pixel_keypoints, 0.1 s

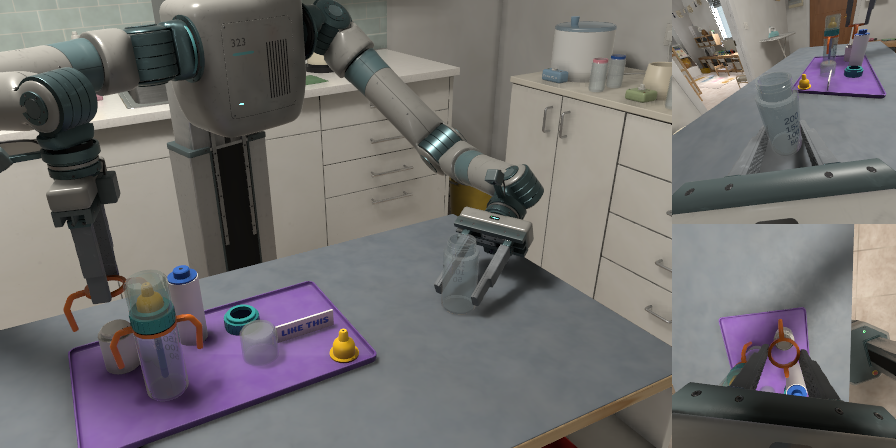R -328 82 818, 5 90 43, -18 -42 89, 57. L 207 112 973, -54 70 -46, -79 -23 57, 57. Base. Camera 563, -4 -90 -43

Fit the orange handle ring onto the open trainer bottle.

R261400471277541475284506472 L650522500602588499641606502 B500500500
